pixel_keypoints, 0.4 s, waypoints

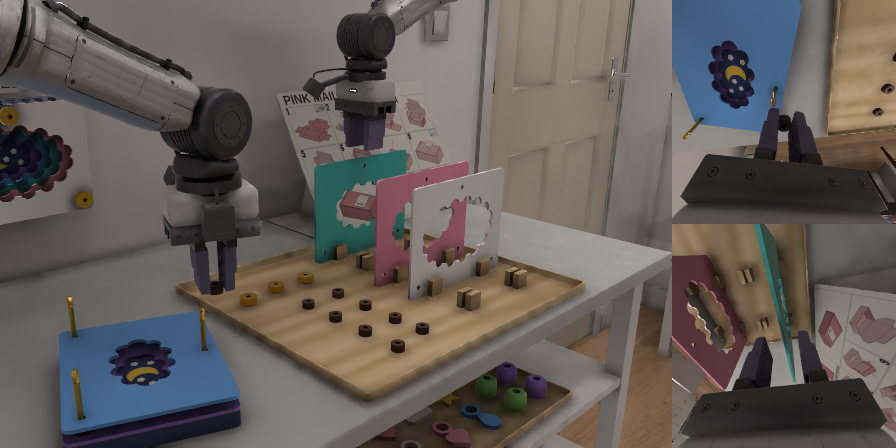R 48 -143 1138, 0 96 29, -67 -22 71, 34. L -135 59 739, 0 96 30, 93 -11 36, 16. Base. Camera 400, 0 -96 -29

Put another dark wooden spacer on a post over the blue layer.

R528268500 L356422498372578494354582502 B500500500
